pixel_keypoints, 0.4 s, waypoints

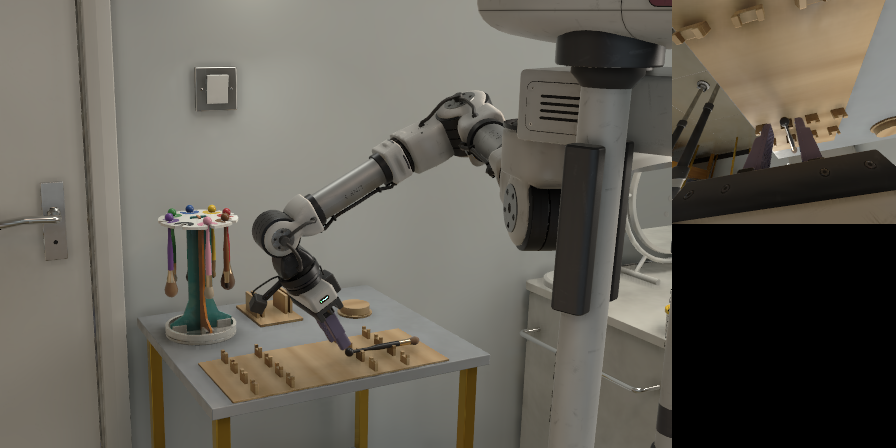R 2 193 1469, 44 80 42, -45 -21 87, 30. Camera 1377, 1 -97 -23

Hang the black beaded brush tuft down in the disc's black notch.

R473610505513693507500679506
